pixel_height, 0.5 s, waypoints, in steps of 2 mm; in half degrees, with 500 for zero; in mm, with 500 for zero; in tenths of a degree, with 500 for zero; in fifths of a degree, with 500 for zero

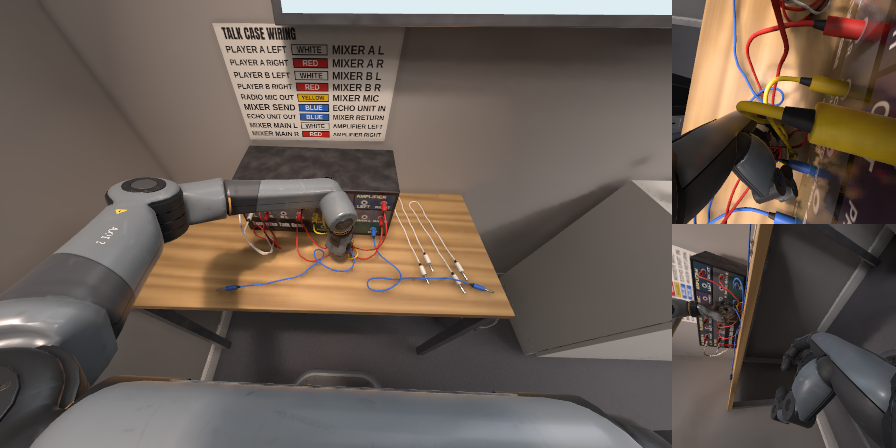R 147 706 -43, -95 -20 24, 12 49 86, 13, tips 17 26 108, 26 67 109, 6 44 75, -13 41 67. L 34 600 413, 46 67 58, 48 -74 48, 16, tips 17 -24 108, 26 -69 109, 6 -44 75, -13 -40 69. Base. Head 2 52. Camera 1442, 0 79 61, 100 0 0

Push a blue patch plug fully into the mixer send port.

R397421368t500499501i500500500m500500500r500500499 L341243461492498513497t500498499i500502500m500500500r500500498 B500500500 E499500
